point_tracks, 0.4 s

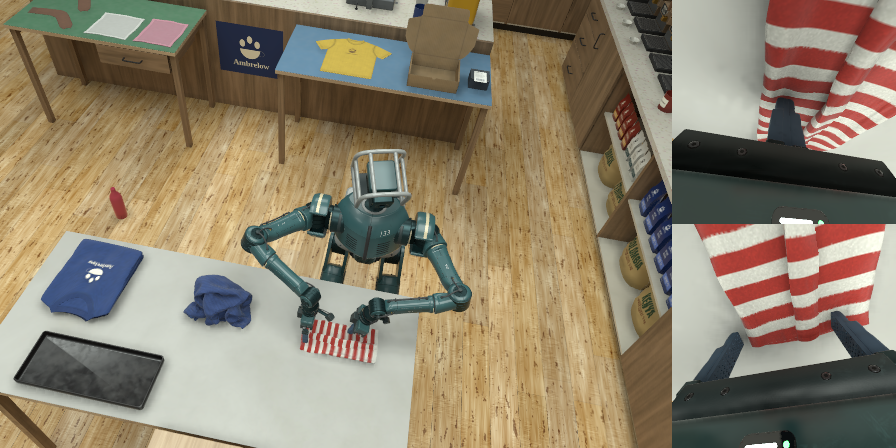R -107 404 2038, -7 66 74, -18 72 -66, 110. L 59 419 2040, -44 54 71, -17 73 -66, 0. Base. Camera 2618, 7 -66 -75
0: (308.8, 309.3, 1.949)
1: (311.3, 312.0, 2.081)
2: (304.0, 340.3, 1.995)
10: (364.7, 317.0, 1.955)
11: (349.5, 331.9, 2.034)
12: (350.3, 327.4, 2.047)
base: (0.000, 0.000, 0.000)

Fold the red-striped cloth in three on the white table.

0: (309.5, 306.4, 1.957)
1: (311.9, 309.1, 2.090)
2: (304.7, 337.3, 2.004)
10: (364.6, 317.4, 1.957)
11: (349.5, 332.2, 2.036)
12: (350.3, 327.8, 2.049)
